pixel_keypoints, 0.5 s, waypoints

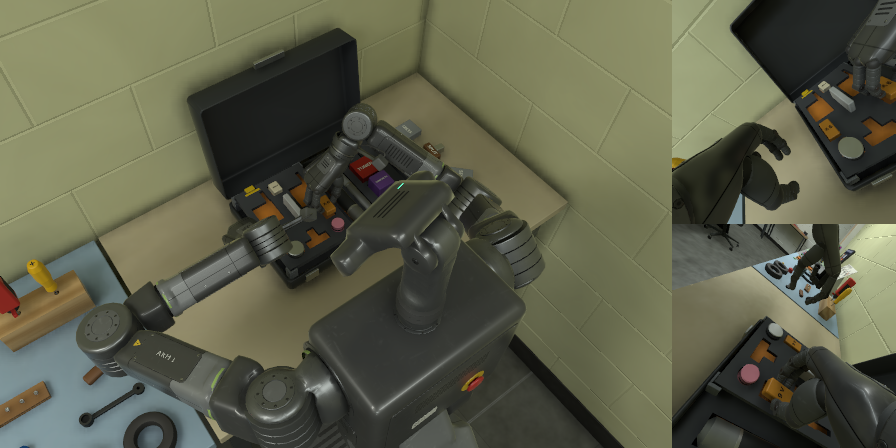R -23 -50 1460, 1 57 82, -82 47 -32, 21, tips 15 28 124, 23 64 125, 6 64 126, -10 43 56, -22 42 51. L -171 63 1315, 0 57 82, 59 66 -46, 38, tips 15 -20 124, 24 -73 125, 7 -73 125, -10 -40 65, -21 -39 60. Base. Camera 1268, 0 -57 -82

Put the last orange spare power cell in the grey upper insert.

R487418500492463498483471501t502520493i499490497m500489496r500500500l501499501 L414494500426555501413530499t500500500i500500500m500501500r500500500l501500500 B500500500
